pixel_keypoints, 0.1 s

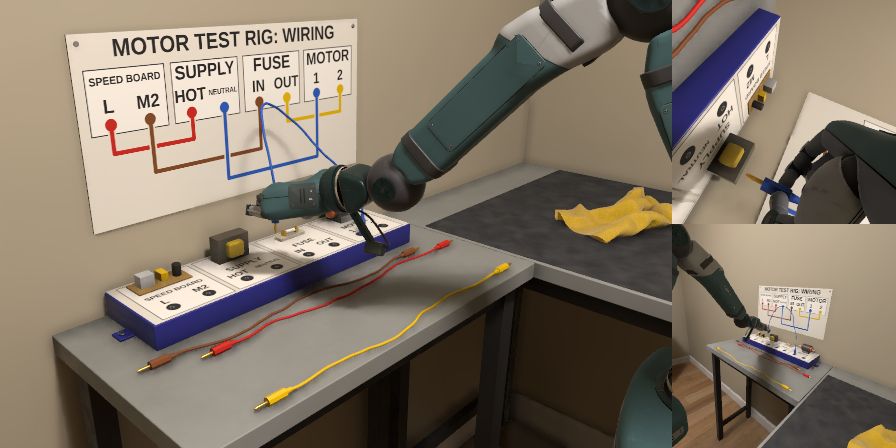R -96 -23 979, -33 5 94, -94 5 -33, 0, tips 19 35 106, 19 56 108, 6 45 62. Base. Camera 459, 0 -94 -35

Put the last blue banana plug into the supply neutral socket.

R456504522442508519432508521t500509495i501491495m500500500 B500500500
